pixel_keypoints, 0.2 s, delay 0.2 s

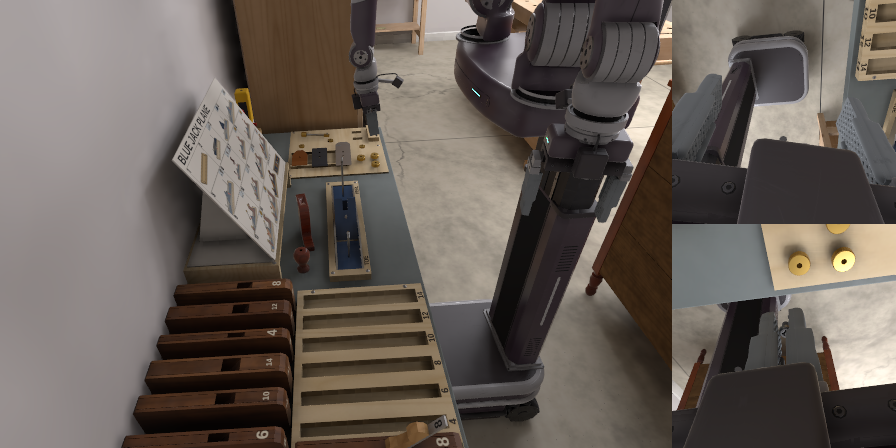R 112 -280 1282, 20 78 59, -7 -59 80, 9. L 338 -25 642, 4 78 63, -97 -11 20, 94. Base. Camera 716, -5 -78 -62

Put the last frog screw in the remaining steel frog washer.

R528322435535385440534380436 L751364499684468500767479500 B500500500
